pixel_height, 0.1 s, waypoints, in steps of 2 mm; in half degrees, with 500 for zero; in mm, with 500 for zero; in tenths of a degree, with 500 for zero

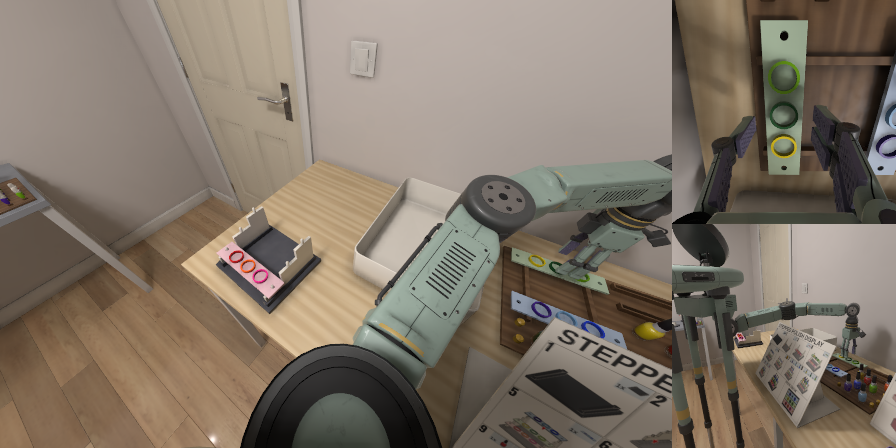R 594 478 326, 0 100 0, -48 0 -88, 64. Base. Camera 1348, 0 73 69, 100 0 0

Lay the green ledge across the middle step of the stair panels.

R566260432 B500500500
